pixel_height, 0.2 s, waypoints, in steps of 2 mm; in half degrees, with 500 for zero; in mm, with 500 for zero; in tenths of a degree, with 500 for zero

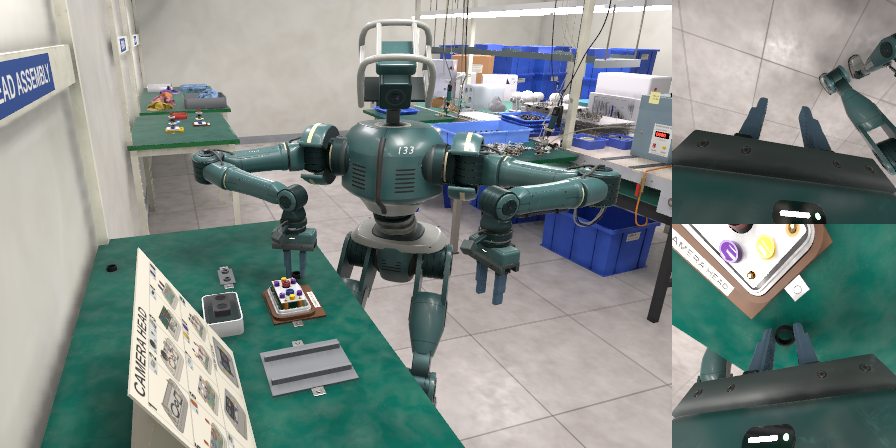R -110 605 1222, 1 100 0, -98 0 18, 27. L 334 538 977, 1 100 0, -39 0 92, 45. Base. Camera 1434, 0 36 93, 100 0 0

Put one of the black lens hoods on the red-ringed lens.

R294262430499489500498 L488292449500500500499 B500500500
